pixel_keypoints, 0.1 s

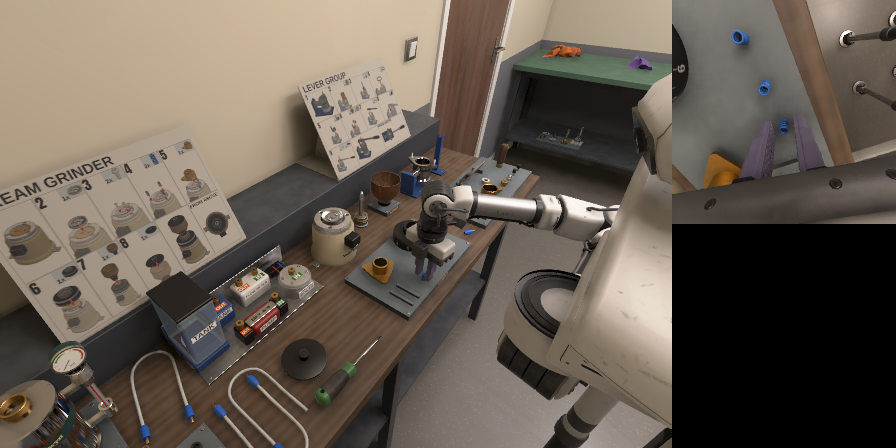R 224 124 935, 2 80 61, 64 46 -62, 22. Base. Camera 697, -2 -79 -61

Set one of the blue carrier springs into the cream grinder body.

R593516500581565497592577502 B500500500
